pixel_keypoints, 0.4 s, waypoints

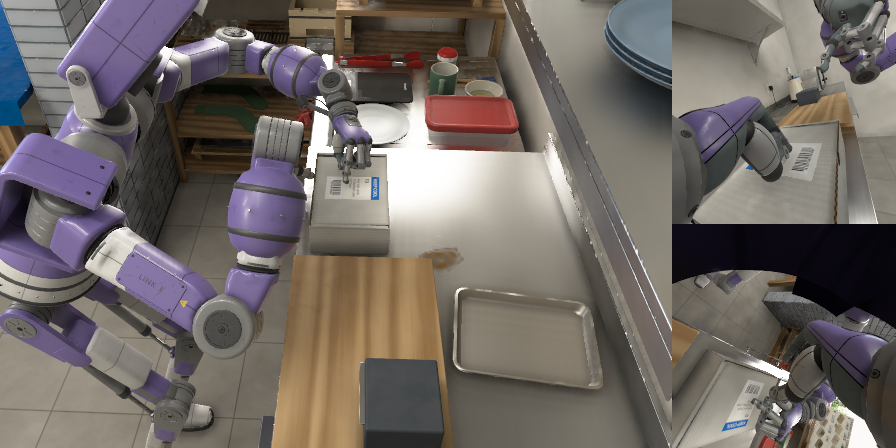R -78 -94 1127, 51 13 85, -85 -8 52, 30, tips 15 16 124, 15 77 125, 6 44 74, -10 40 66. L 24 -97 1265, -5 99 11, -46 -12 88, 0, tips 21 -44 80, 18 -45 124, 6 -44 75, -10 -41 66. Base. Camera 885, 0 -73 -68

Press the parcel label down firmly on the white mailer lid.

R418404500470425499446424501t500500500i500500500m500500500r500500500 L535349502529434501535435502t500500500i500498501m500500500r500500500 B500500500
